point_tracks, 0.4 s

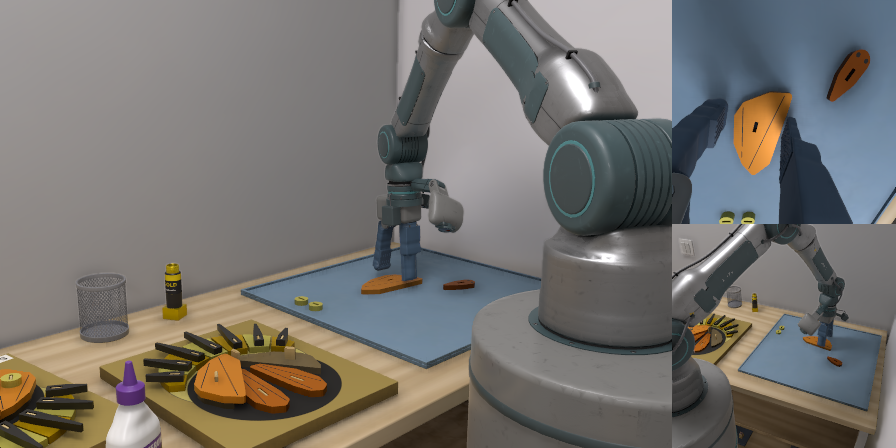R 137 94 1462, 5 99 16, 59 10 -80, 67. Base. Camera 472, 0 -97 -24
0: (403.9, 210.4, 1.443)
1: (391.5, 268.9, 1.497)
2: (421.7, 275.8, 1.428)
base: (0.000, 0.000, 0.000)

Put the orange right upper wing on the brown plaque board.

0: (404.2, 216.1, 1.445)
1: (391.8, 274.5, 1.498)
2: (422.0, 281.4, 1.429)
